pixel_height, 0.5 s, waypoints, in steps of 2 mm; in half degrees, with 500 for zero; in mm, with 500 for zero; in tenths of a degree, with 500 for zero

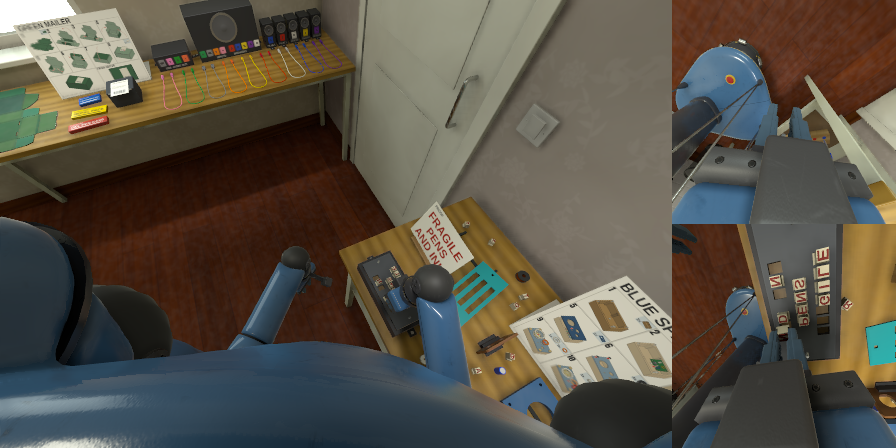R 160 732 187, -14 99 9, 91 9 41, 13. L -108 889 282, 0 100 0, 51 0 86, 20. Base. Camera 1586, 0 86 51, 100 0 0

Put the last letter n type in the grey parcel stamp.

R393302418500501500498 L303284349499501500500 B500500500
